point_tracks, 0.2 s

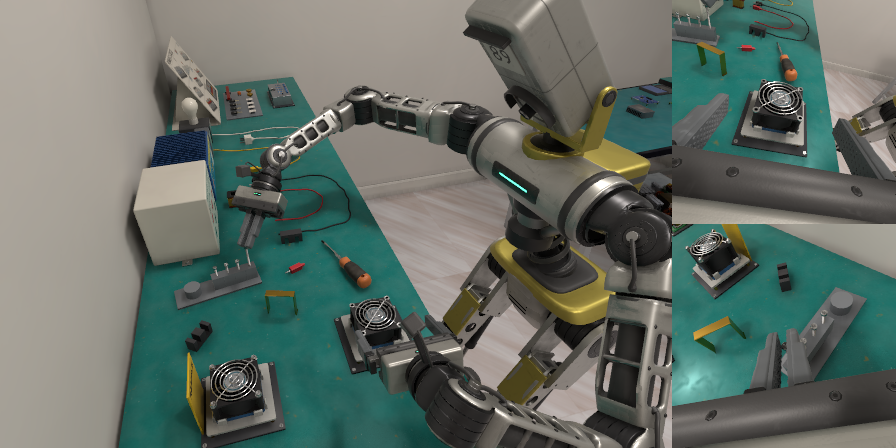R -199 39 951, -27 92 -29, -94 -18 30, 8. L 97 174 698, -22 -22 95, 97 -17 18, 110. Base. Camera 694, -3 -80 -59
0: (262.5, 192.1, 0.985)
1: (250.6, 242.1, 0.947)
2: (239.6, 239.6, 0.955)
10: (425.7, 370.7, 0.584)
11: (432.0, 321.5, 0.710)
12: (356.4, 338.7, 0.686)
base: (0.000, 0.000, 0.000)

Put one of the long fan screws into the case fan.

0: (266.2, 183.9, 0.956)
1: (253.6, 234.9, 0.918)
2: (245.2, 233.3, 0.923)
